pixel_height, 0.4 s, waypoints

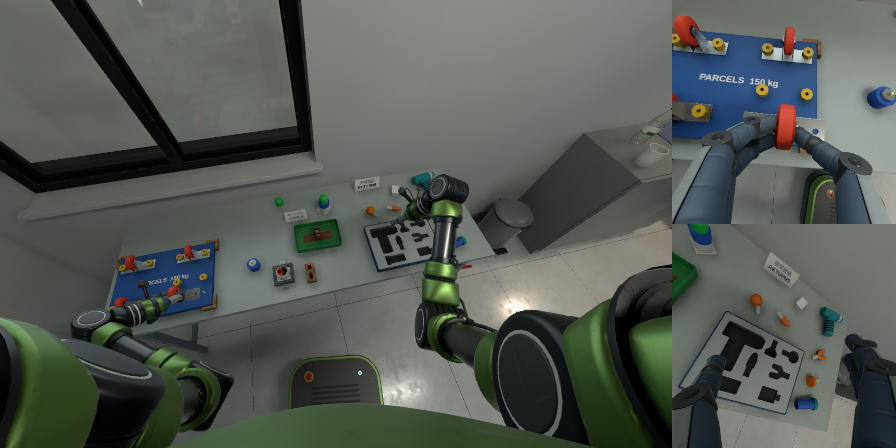R 257 718 535, 3 78 63, 66 -48 57, 126, tips 0 -75 146, 12 74 147, -12 74 147. L -555 841 254, -12 82 56, 98 0 22, 14, tips 0 17 144, 12 -15 146, -12 -15 146. Base. Camera 988, 0 84 54, 100 0 0

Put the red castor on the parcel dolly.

R407206270 L176298115491500499486t500482492i500515494m500516493 B500501500
